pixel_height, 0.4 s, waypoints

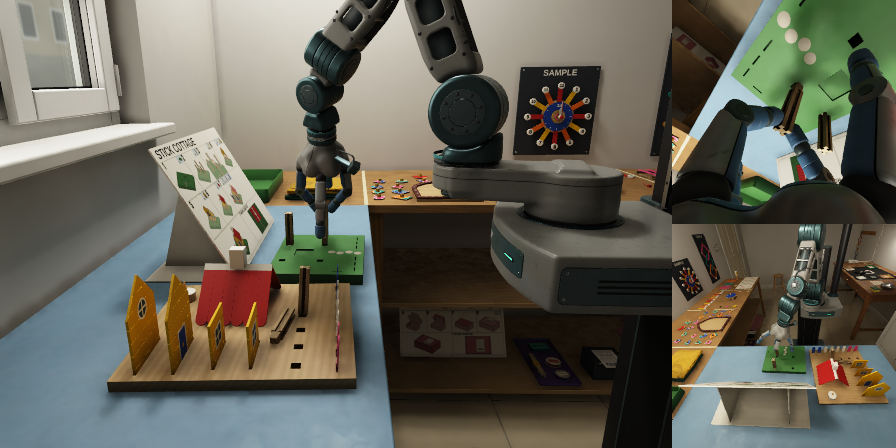R -29 268 1030, 1 95 32, -100 -2 7, 10, tips 0 -14 157, 97 0 156, 0 15 157, -97 0 155. Base. Camera 382, 0 29 96, 100 1 0

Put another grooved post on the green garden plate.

R323205114510499499490t500508496i500500500m500488494r501500501 B500500500
